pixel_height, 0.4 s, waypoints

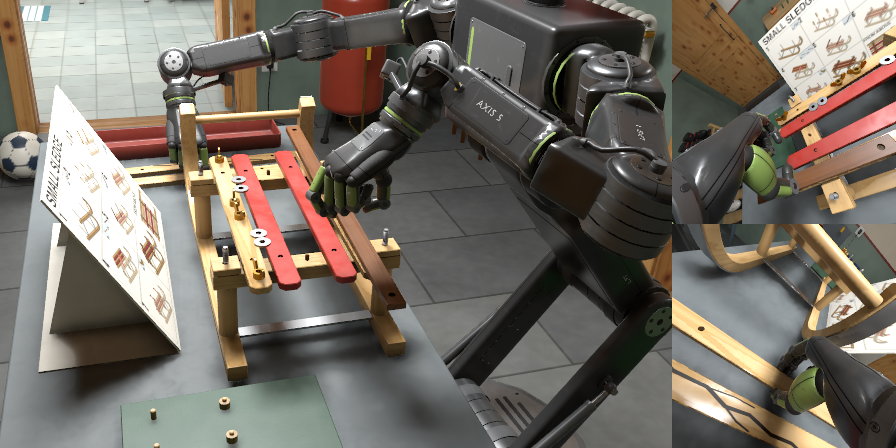R -261 688 1402, 0 100 1, 33 0 -94, 24, tips 15 25 124, 23 64 125, 6 64 124, -10 40 60, -21 40 54. L 38 490 885, 1 100 0, 93 0 36, 21, tips 17 -22 106, 17 -72 108, 6 -44 74, -10 -40 66, -21 -40 59. Base. Camera 703, 2 49 87, 100 -4 0

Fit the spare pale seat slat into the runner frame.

R194154052500500500485t502526492i499489496m500489495r500501498l500501498 L349216213500500500501t500501501i500500500m500500500r500500500l500500500 B500500500
